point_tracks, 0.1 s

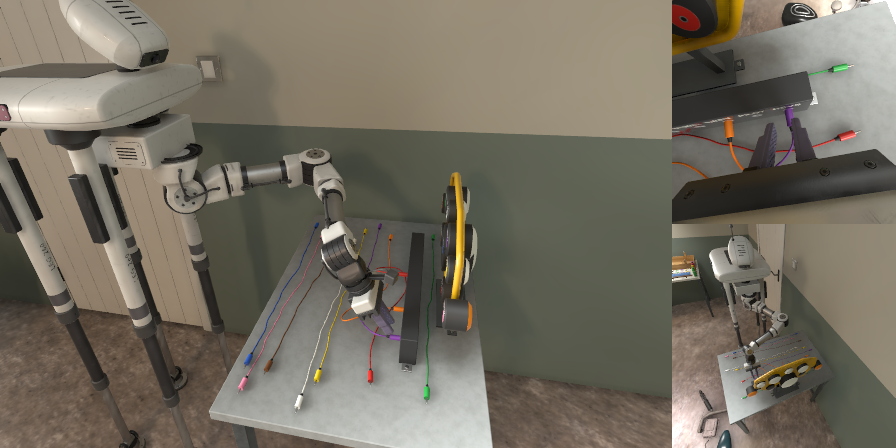R 124 238 954, 52 78 34, -20 49 -85, 22. Base. Camera 1517, -3 -86 -50
0: (362.1, 286.4, 0.913)
1: (388.0, 317.2, 0.971)
2: (386.5, 329.7, 0.936)
base: (0.000, 0.000, 0.000)

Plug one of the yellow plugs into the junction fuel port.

0: (358.3, 273.0, 0.944)
1: (382.4, 301.3, 1.011)
2: (383.2, 312.8, 0.974)
